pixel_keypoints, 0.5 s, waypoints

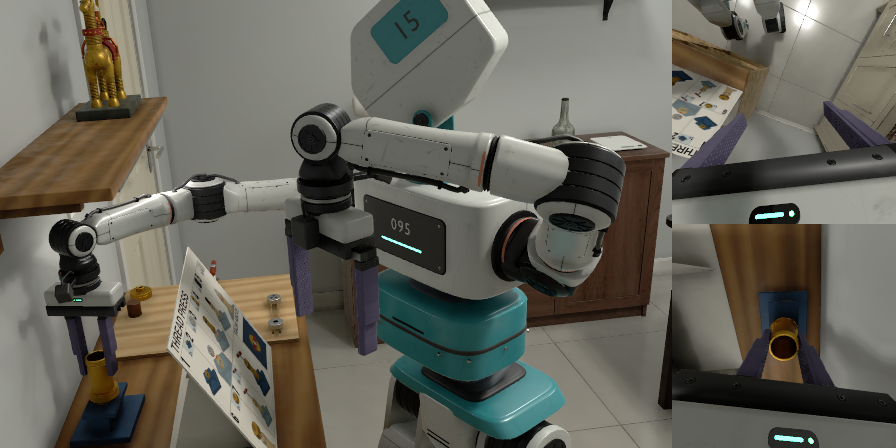R -442 266 1320, 6 93 35, -99 1 13, 42. L -3 132 939, 5 93 35, 60 25 -76, 128. Base. Camera 810, -6 -94 -35

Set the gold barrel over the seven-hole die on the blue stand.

R252626500283712499244711501 L492522500 B500500500
